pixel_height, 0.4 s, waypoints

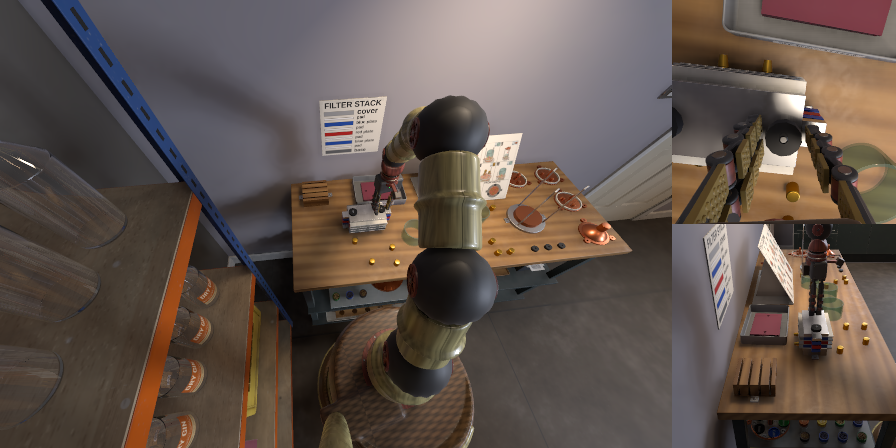R 192 810 624, 0 100 0, 96 0 28, 43. Base. Camera 927, 0 83 55, 100 0 0

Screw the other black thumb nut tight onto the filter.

R381206118500397500500 B500500500
